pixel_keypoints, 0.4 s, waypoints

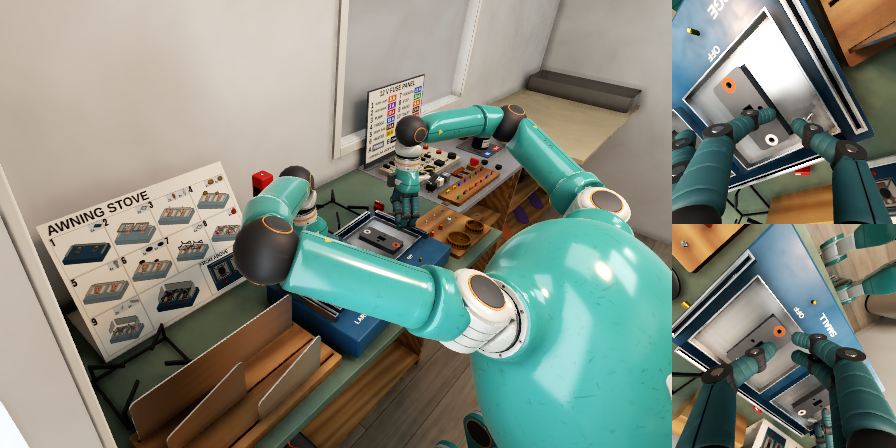R 166 -7 1112, -2 88 48, 29 46 -84, 16, tips 0 -17 146, 12 16 146, -12 15 147. L -47 105 1014, 14 79 59, -96 26 -11, 57, tips 0 17 145, 12 -17 147, -12 -99 132. Base. Camera 752, 5 -83 -55

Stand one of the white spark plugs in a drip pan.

R568429500560489503568500497t500500500i500500500m500501500 L470498509455566500485559508t500500500i500500500m500499500
